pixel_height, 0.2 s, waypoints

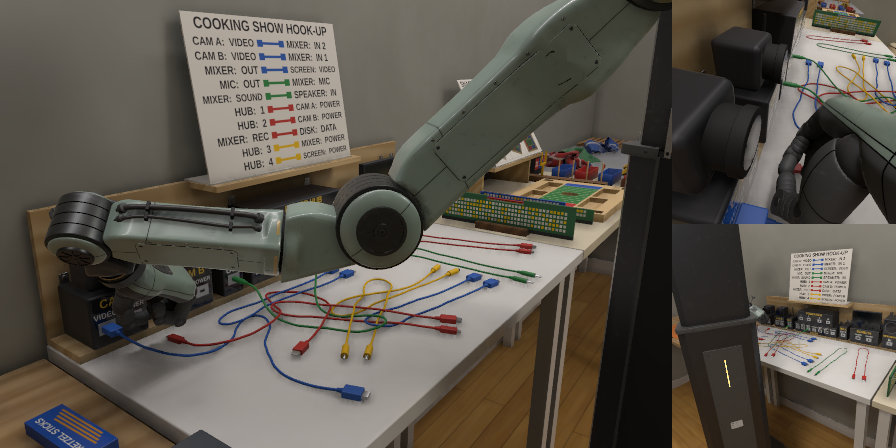R -295 380 785, -33 89 30, 71 3 70, 0, tips 21 47 128, 26 61 129, 8 52 83, -13 49 74. Base. Camera 426, 0 27 96, 100 1 0

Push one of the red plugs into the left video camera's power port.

R152323042500494501504t502491502i498514502m500500504r500500505 B500500500
